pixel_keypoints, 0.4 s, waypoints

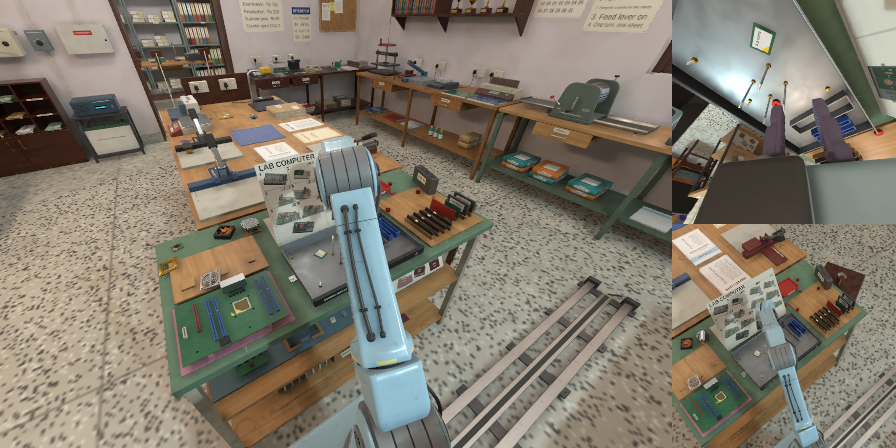R -6 -29 877, -2 82 57, -1 -57 82, 29. Base. Camera 667, 0 -79 -62

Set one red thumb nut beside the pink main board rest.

R509437502501491499511484490
